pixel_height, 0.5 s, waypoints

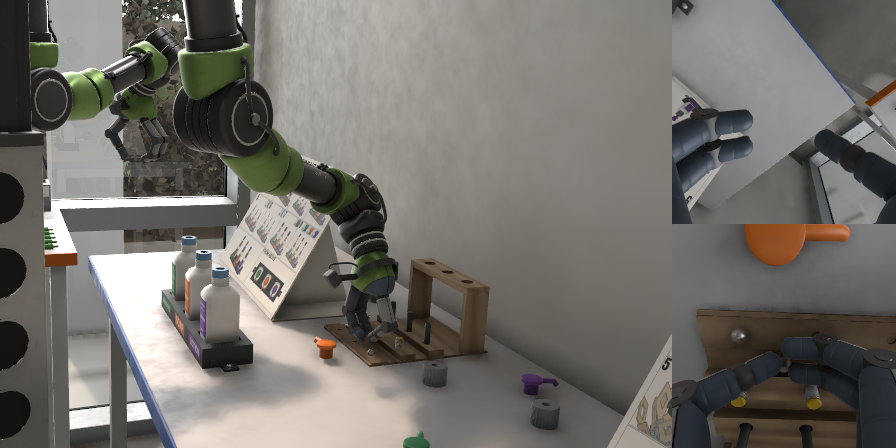R 77 449 1224, 1 100 0, -51 1 86, 2, tips 0 -11 129, 12 7 130, -12 10 131. L -406 222 1617, 0 100 0, -90 0 43, 45, tips 0 32 130, 12 -31 131, -12 -31 131. Base. Camera 464, 1 20 98, 100 -5 0

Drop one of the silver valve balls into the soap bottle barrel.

R327317042510568502498t500501499i500500500m500497499 L135160242500500500499t500500500i500500499m500500499 B500500500
